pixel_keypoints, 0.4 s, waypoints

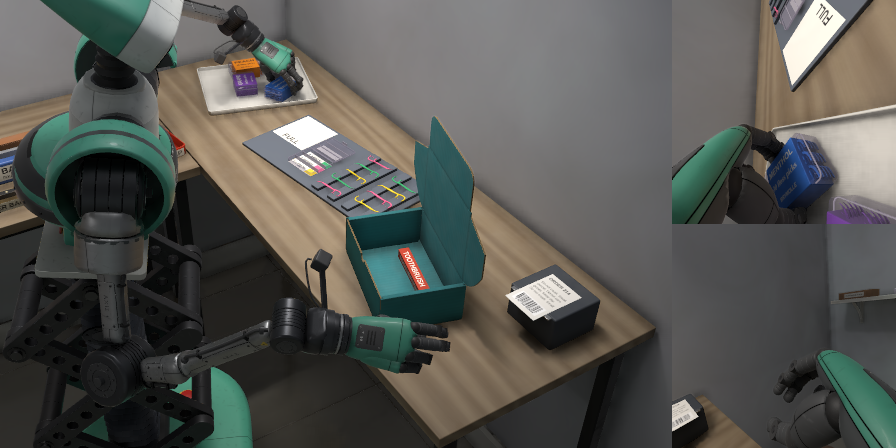R 141 172 1303, 68 19 71, 72 3 -70, 24, tips 15 27 124, 24 66 125, 6 66 125, -10 41 66, -21 39 59. L -136 -367 2290, 25 52 81, -83 -33 46, 52, tips 15 -13 124, 24 -79 126, 6 -80 126, -10 -40 59, -21 -40 54. Base. Camera 1120, 0 -80 -61

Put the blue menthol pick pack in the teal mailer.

R541656500580666501605671499t500500501i500500500m500500500r500499500l500500500 L434224481441267481458275483t500485498i499507500m500508499r500499497l500499498 B500500500
